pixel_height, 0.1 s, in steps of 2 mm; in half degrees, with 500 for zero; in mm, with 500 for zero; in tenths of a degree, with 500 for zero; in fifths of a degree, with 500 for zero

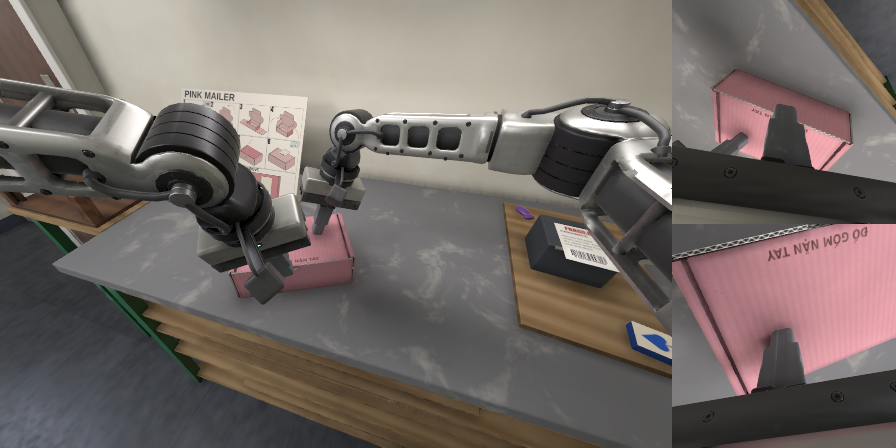R -38 330 397, -31 95 -3, -93 -31 -18, 0. L -75 276 241, 16 94 30, -96 22 -19, 0. Base. Head -11 39. Camera 1218, 0 63 78, 100 0 0

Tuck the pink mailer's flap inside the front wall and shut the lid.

R317228442500500500501 L284266470500500500501 B500500500 E501500
